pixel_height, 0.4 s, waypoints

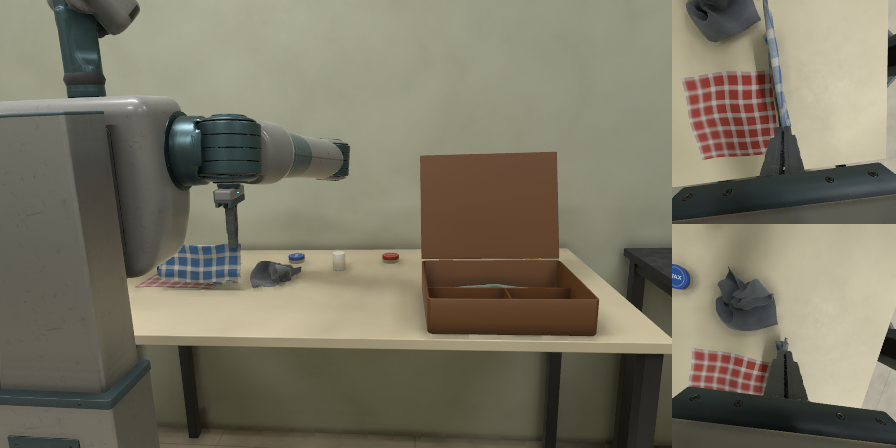R -318 385 1458, -2 100 0, -12 -1 -99, 2. L -538 386 1486, 1 100 0, -12 0 -99, 3. Base. Camera 535, -1 23 97, 100 4 0

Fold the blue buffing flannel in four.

R232243148501500500501 L160244147500500500501 B500500500
